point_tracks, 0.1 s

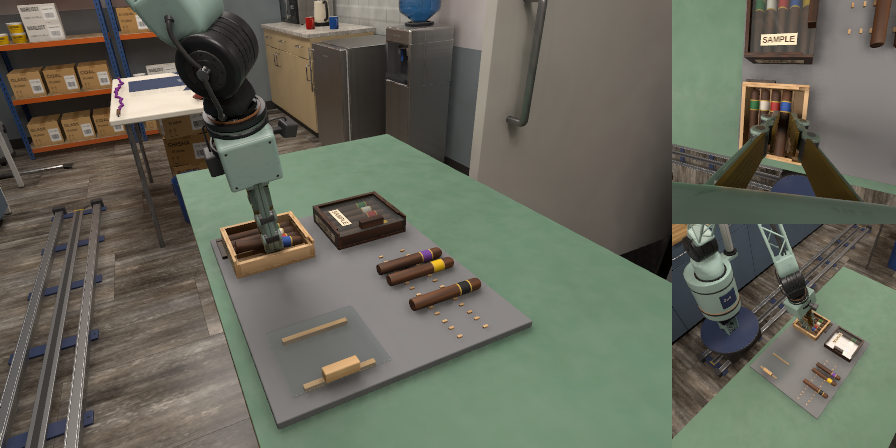R -120 21 801, 9 70 71, 36 64 -68, 19. Camera 1261, -5 -87 -49
0: (254.8, 184.4, 0.715)
1: (266.5, 227.5, 0.814)
2: (271.9, 241.5, 0.787)

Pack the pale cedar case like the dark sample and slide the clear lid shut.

0: (254.8, 185.0, 0.716)
1: (265.9, 226.2, 0.818)
2: (272.7, 243.9, 0.784)
